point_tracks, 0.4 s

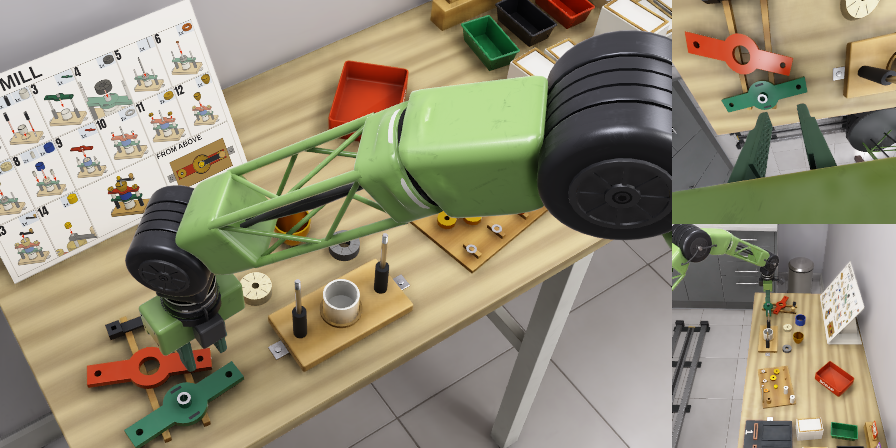R -165 165 1120, 0 61 79, 80 -47 37, 34. Base. Camera 1099, 1 -61 -79
0: (191.4, 303.0, 1.025)
1: (184.9, 365.7, 1.111)
2: (221.5, 343.1, 1.130)
base: (0.000, 0.000, 0.000)

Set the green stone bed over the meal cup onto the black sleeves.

0: (168.7, 343.8, 1.054)
1: (164.8, 401.2, 1.140)
2: (198.7, 379.6, 1.159)
